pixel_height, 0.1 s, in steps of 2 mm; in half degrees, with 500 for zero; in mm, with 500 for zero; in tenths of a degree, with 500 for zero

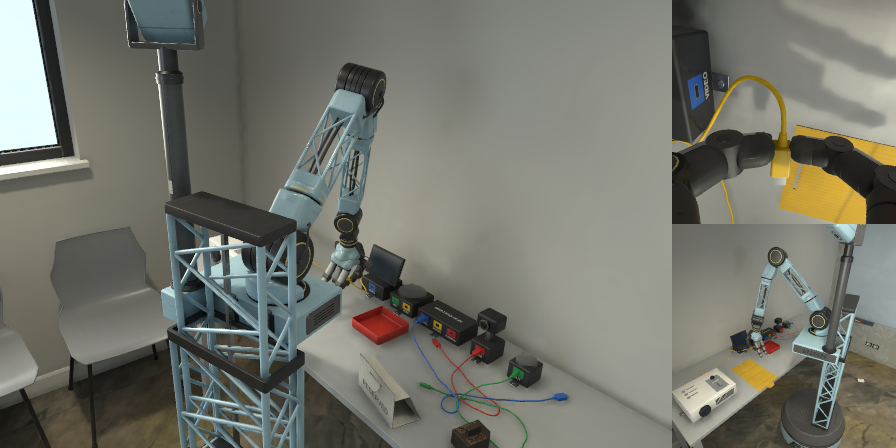R 70 908 1670, 5 98 21, -72 18 -67, 9, tips 0 -19 156, 30 124 158, 0 14 159, -30 125 157. Base. Camera 1794, 1 38 93, 100 -2 0

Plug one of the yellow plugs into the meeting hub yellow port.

R354286443500521503491t500517490i500502498m500471480r500501498 B500500500
